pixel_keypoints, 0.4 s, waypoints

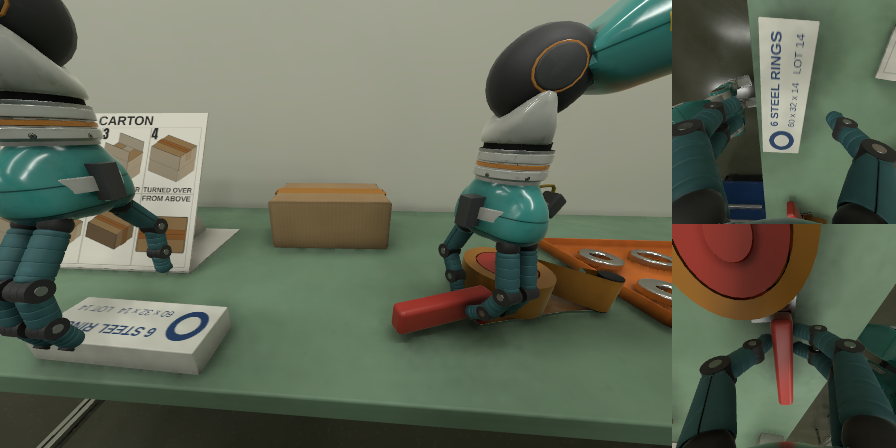R 169 91 282, -1 93 38, 28 37 -89, 19, tips 0 -20 145, 12 16 146, -12 16 146. L -231 70 240, 0 93 37, 9 -37 92, 95, tips 0 57 145, 12 -55 147, -12 -55 146. Base. Head -8 22. Camera 230, 0 -93 -37

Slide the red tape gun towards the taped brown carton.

R660473503613583547657639451t500482500i500519500m500519500 L258509591339602568240730585t500500500i500500500m500500500 B500500500
